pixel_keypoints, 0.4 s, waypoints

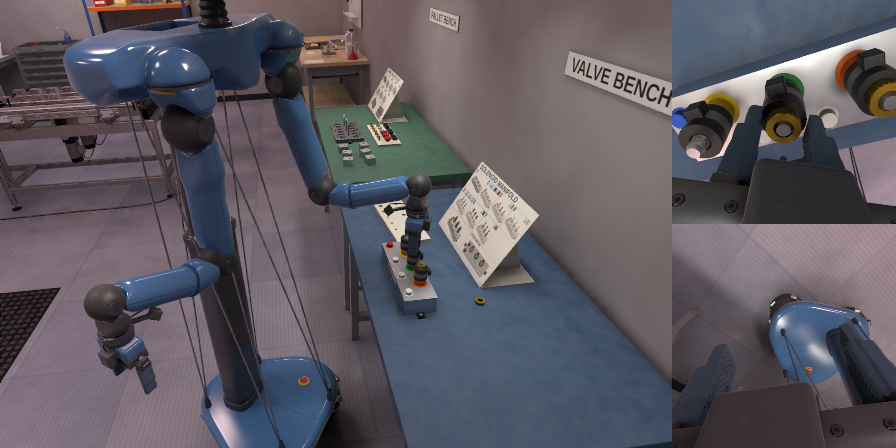R -459 349 1012, 3 85 52, -86 -24 44, 94. L 254 75 1440, 3 85 52, -36 49 -79, 38. Base. Camera 959, -3 -86 -52

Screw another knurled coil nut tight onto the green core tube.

R284670500 L579484501583539501572526499 B500500500
